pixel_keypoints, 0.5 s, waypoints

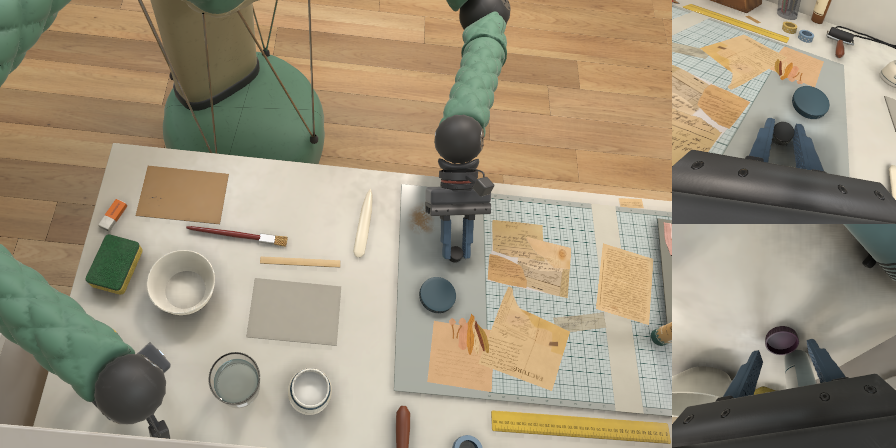R -335 247 950, -33 15 93, -69 64 -34, 63. L 225 52 1083, 2 98 19, -99 3 -10, 27. Camera 1020, 7 -41 -91

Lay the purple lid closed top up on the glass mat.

R299735516318698514279752514 L619448506607542506629541505
